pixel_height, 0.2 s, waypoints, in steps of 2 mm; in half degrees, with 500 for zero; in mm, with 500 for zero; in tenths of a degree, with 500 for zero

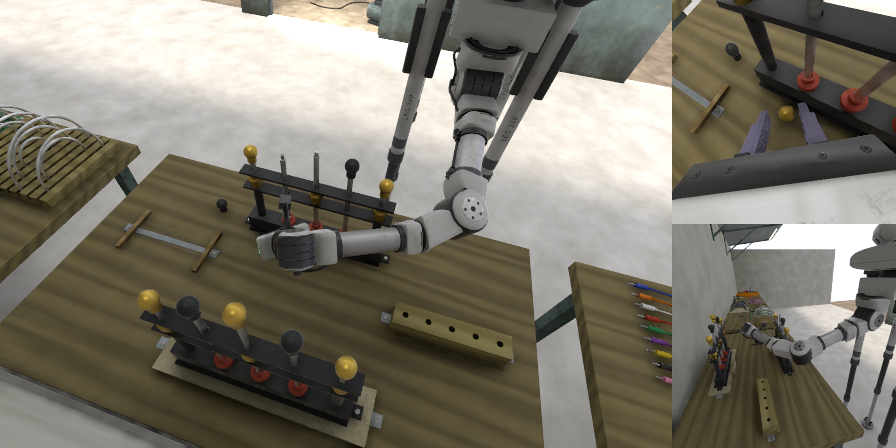R -107 648 477, -28 70 65, 92 -1 40, 40. Base. Camera 1556, 4 78 62, 100 -5 0

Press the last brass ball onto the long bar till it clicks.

R277235451500502500500 B500500500
